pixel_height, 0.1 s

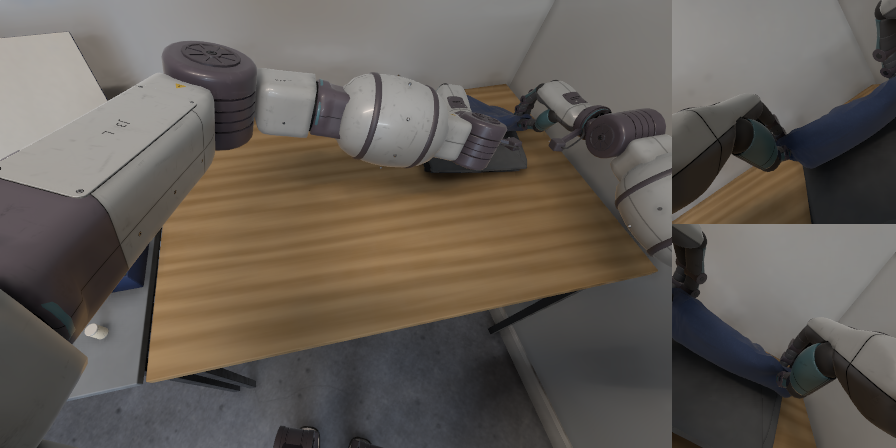R 484 527 643, -5 87 49, -13 -50 86, 2, tips 23 50 151, 29 73 154, 7 72 153. L 256 525 631, -5 86 50, 5 51 -86, 0, tips 22 -54 151, 28 -74 154, 6 -69 153. Base. Head 10 58. Camera 646, 0 85 52, 100 0 0

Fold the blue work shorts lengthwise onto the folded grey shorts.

R522125106503500500498t503528487i500477490m500489496 L435127109503499501500t504473487i501524490m500508496 B500500500 E500500
